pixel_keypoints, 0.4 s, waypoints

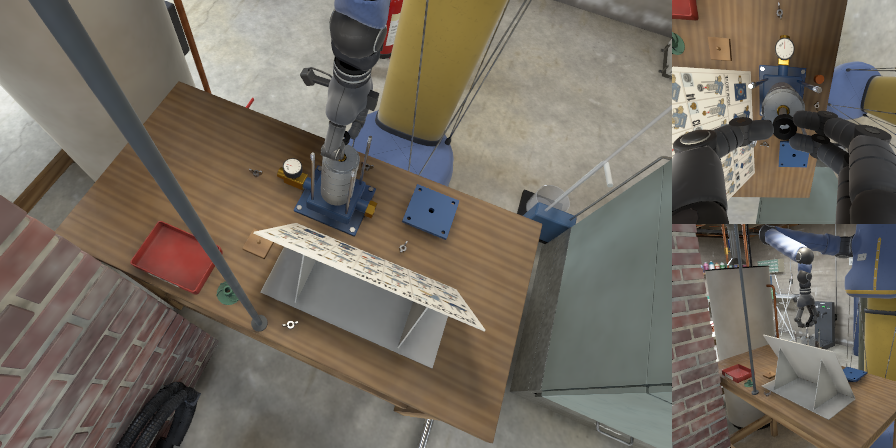R 14 -169 781, -6 38 92, 40 -84 37, 20, tips 0 -24 158, 15 20 160, -15 18 160. Base. Camera 900, 6 -41 -91

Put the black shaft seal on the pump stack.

R511315503504382506509368499t500504499i500496499m500497499 B500500500
